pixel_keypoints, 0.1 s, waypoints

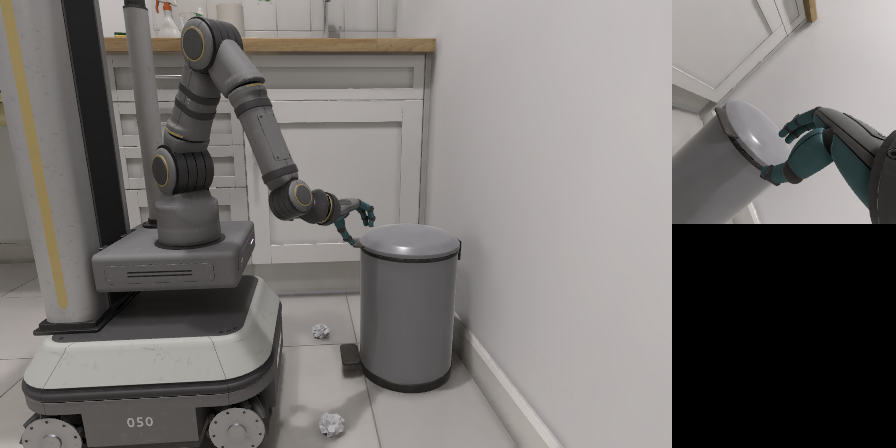R 52 16 877, 42 71 57, 60 -68 42, 46, tips 13 10 105, 18 69 105, 3 69 105. Camera 638, -1 -97 -24

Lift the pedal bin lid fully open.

R489463556504520582513487575t500499500i500500500m500499500
